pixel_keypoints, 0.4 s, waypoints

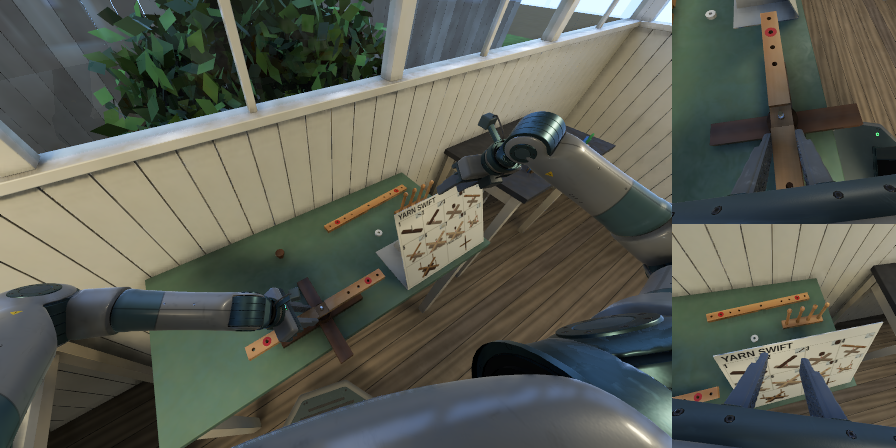R 328 -102 673, -9 19 98, 98 -15 12, 50. L -80 280 721, 42 36 83, 53 65 -55, 36. Base. Head -16 50. Camera 807, 0 -65 -76

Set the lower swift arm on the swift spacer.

R642420500 L450635512476646515470627507
